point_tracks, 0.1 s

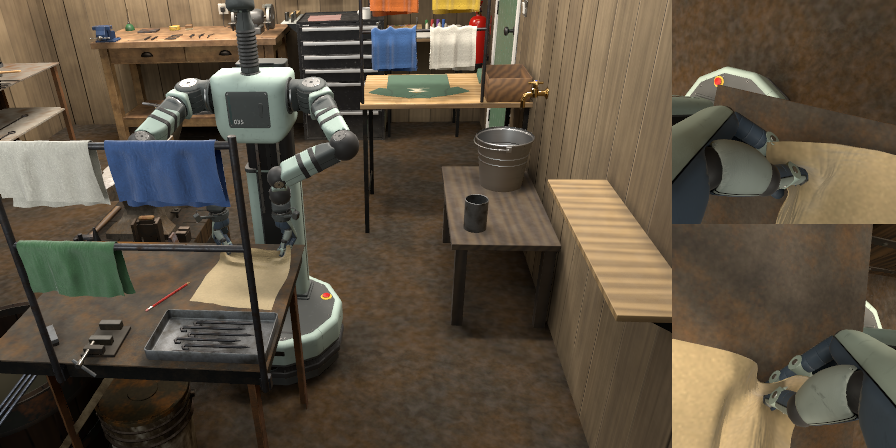R -357 93 1918, 46 88 -11, -39 31 87, 0, tips 12 38 103, 18 41 105, 4 37 104, -11 38 102. L -172 96 1895, -30 95 -9, -48 -23 -85, 0, tips 13 -36 105, 18 -42 105, 3 -39 106, -11 -39 102. Base. Camera 1724, -4 -88 -47
0: (210.8, 219.2, 1.932)
1: (227.3, 250.5, 1.910)
2: (226.0, 252.1, 1.927)
3: (0.012, 0.038, 0.103)
4: (0.018, 0.041, 0.105)
5: (0.004, 0.037, 0.104)
6: (-0.011, 0.038, 0.102)
10: (293.3, 217.6, 1.906)
11: (280.3, 252.1, 1.886)
12: (283.7, 253.2, 1.903)
13: (0.013, -0.036, 0.105)
14: (0.018, -0.042, 0.105)
15: (0.003, -0.039, 0.106)
16: (-0.011, -0.039, 0.102)
base: (0.000, 0.000, 0.000)

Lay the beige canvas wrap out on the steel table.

0: (210.7, 219.2, 1.933)
1: (227.2, 250.6, 1.912)
2: (225.8, 252.2, 1.930)
3: (0.019, 0.073, 0.078)
4: (0.015, 0.018, 0.091)
5: (0.005, 0.026, 0.097)
10: (293.5, 217.8, 1.907)
11: (280.6, 252.3, 1.889)
12: (284.0, 253.4, 1.906)
13: (0.019, -0.078, 0.076)
14: (0.015, -0.017, 0.090)
15: (0.005, -0.025, 0.096)
